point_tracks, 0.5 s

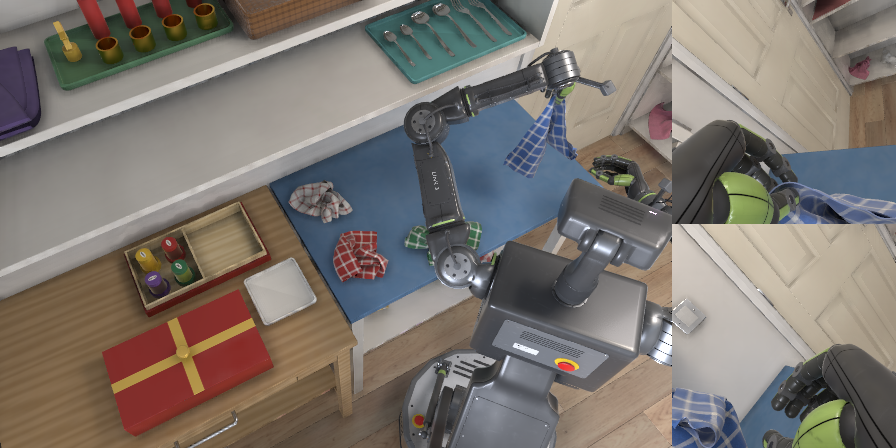R 676 -148 1435, -82 -31 49, 53 -72 44, 18, tips 15 32 123, 21 64 125, 4 66 125, -12 66 121, -28 68 109. L 543 -303 1349, 8 47 88, -49 78 -38, 0, tips 17 -48 123, 21 -63 125, 3 -48 126, -12 -51 121, -28 -53 110. Base. Camera 2206, -4 -54 -84
0: (646.0, 178.3, 1.376)
1: (593.1, 170.8, 1.426)
2: (598.0, 160.8, 1.443)
3: (0.015, 0.032, 0.123)
4: (0.021, 0.064, 0.125)
5: (0.004, 0.066, 0.125)
6: (-0.012, 0.066, 0.121)
7: (-0.028, 0.068, 0.109)
10: (572.1, 63.2, 1.244)
11: (555.9, 101.9, 1.346)
12: (558.7, 96.1, 1.353)
13: (0.017, -0.048, 0.123)
14: (0.021, -0.063, 0.125)
15: (0.003, -0.048, 0.126)
16: (-0.012, -0.051, 0.121)
17: (-0.028, -0.053, 0.110)
base: (0.000, 0.000, 0.000)

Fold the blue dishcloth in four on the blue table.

0: (637.1, 177.4, 1.349)
1: (585.6, 162.7, 1.399)
2: (593.4, 152.7, 1.416)
3: (0.015, 0.028, 0.125)
4: (0.021, 0.065, 0.126)
5: (0.004, 0.065, 0.125)
7: (-0.028, 0.069, 0.109)
10: (571.7, 63.1, 1.245)
11: (555.6, 101.8, 1.346)
12: (558.4, 96.0, 1.354)
13: (0.016, -0.054, 0.120)
14: (0.021, -0.060, 0.124)
15: (0.004, -0.044, 0.123)
